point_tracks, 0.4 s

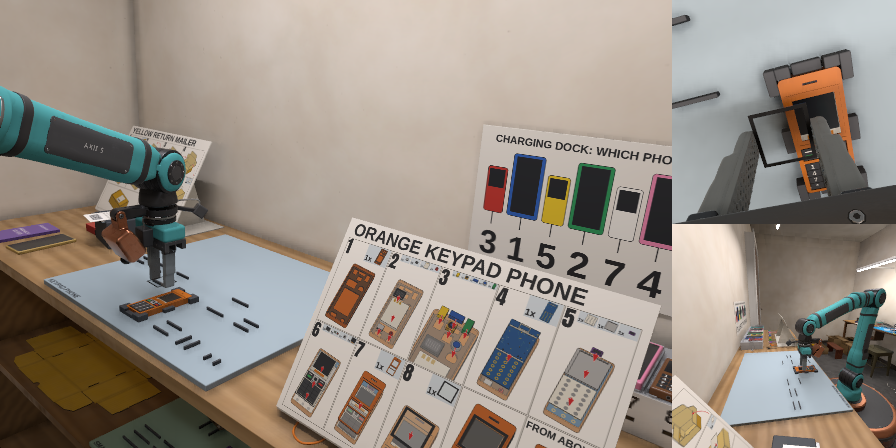R -356 109 1112, -6 95 29, 74 24 -63, 42. Base. Camera 496, 5 -96 -28
0: (158.7, 220.0, 1.077)
1: (152.8, 271.8, 1.131)
2: (169.1, 280.8, 1.093)
base: (0.000, 0.000, 0.000)

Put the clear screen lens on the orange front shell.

0: (165.6, 229.7, 1.062)
1: (159.7, 282.3, 1.114)
2: (176.2, 290.9, 1.078)
